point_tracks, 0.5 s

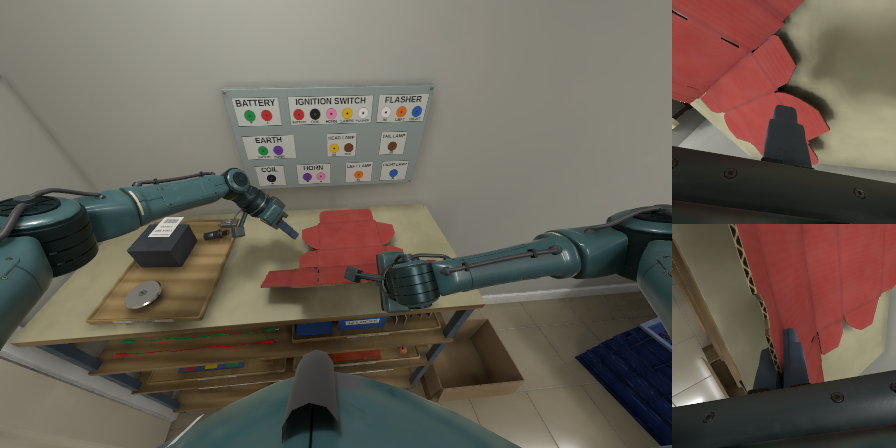R 107 134 550, -5 22 97, -7 -97 22, 3. L -122 29 657, 57 58 58, -59 -20 78, 0. Base. Camera 552, 0 -75 -66
0: (395.2, 280.5, 0.433)
1: (380.6, 284.4, 0.547)
2: (379.6, 274.6, 0.552)
10: (260.1, 206.8, 0.587)
11: (290.6, 232.2, 0.664)
12: (293.8, 233.9, 0.649)
base: (0.000, 0.000, 0.000)

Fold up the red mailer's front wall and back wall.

0: (395.0, 280.6, 0.433)
1: (380.3, 283.5, 0.548)
2: (379.4, 274.9, 0.552)
10: (268.8, 208.1, 0.599)
11: (298.6, 231.9, 0.676)
12: (300.1, 235.5, 0.660)
